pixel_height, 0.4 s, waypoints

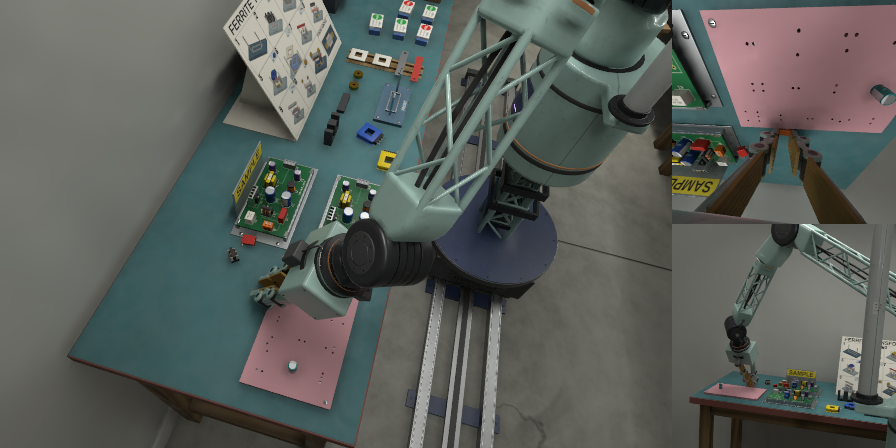R -75 745 337, -51 83 22, -39 0 -92, 19. Base. Camera 772, 6 84 55, 100 -7 0

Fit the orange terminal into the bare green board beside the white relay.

R268284047500499500481 B500501500
